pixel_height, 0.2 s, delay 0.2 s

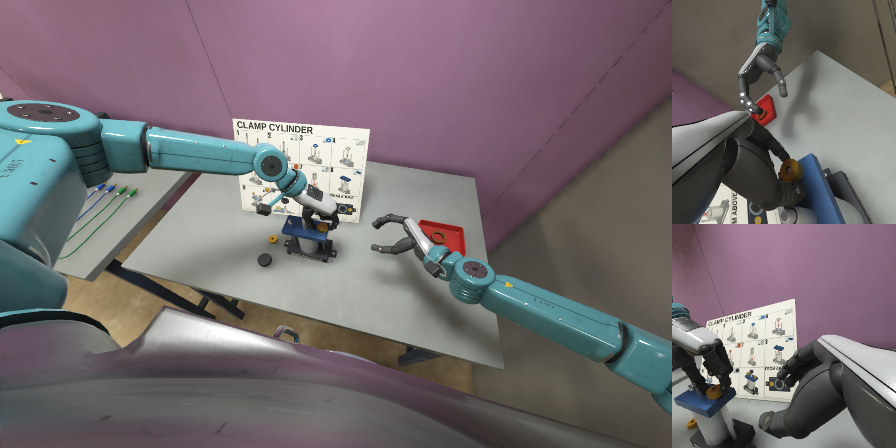R 105 480 308, -83 50 23, 15 -19 97, 46, tips 15 17 125, 21 77 125, 4 77 125. L -37 492 345, -1 100 0, -100 -1 6, 18, tips 15 -24 124, 15 -71 125, 6 -43 73. Base. Head 14 54. Camera 634, 0 81 58, 100 0 0

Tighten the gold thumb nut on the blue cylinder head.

R376235154500500500501t500499500m500500500 L321226142501445499501t500500500i500500500m500500500 B500500500
